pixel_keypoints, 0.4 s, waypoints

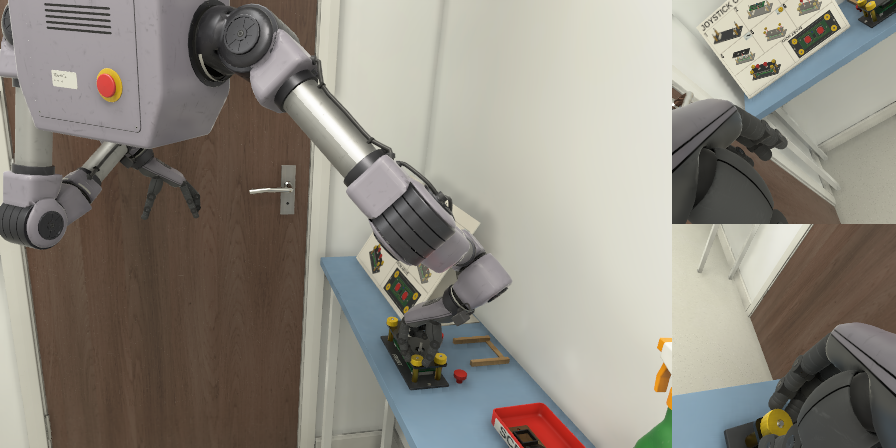R 162 264 1132, -7 94 34, -84 -23 48, 20, tips 15 29 125, 22 64 126, 5 64 126, -11 40 66, -27 38 59. L -400 -25 1379, -6 94 34, -94 7 -34, 96, tips 15 12 123, 26 -105 124, 5 -106 125, -16 -106 122, -40 -102 103. Base. Camera 1484, 6 -94 -34

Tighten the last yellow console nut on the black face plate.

R586616501583700502576692499t502518494i500493497m500493497r500500497l500500497 L333411500 B500500500
